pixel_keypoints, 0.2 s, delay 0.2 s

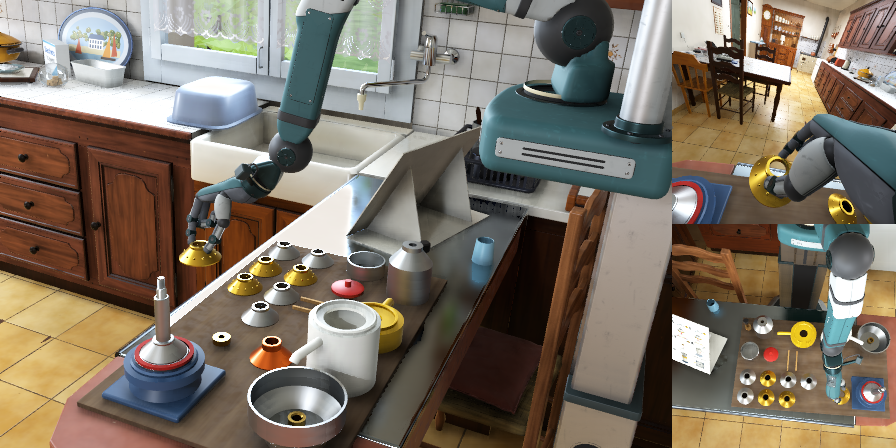R -245 32 1275, -35 94 1, -76 -29 58, 19, tips 15 22 124, 15 67 126, 7 45 64. Camera 750, 6 -92 -39

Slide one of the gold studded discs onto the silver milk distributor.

R365414421348519420337513412t501510498i502489497m500500500
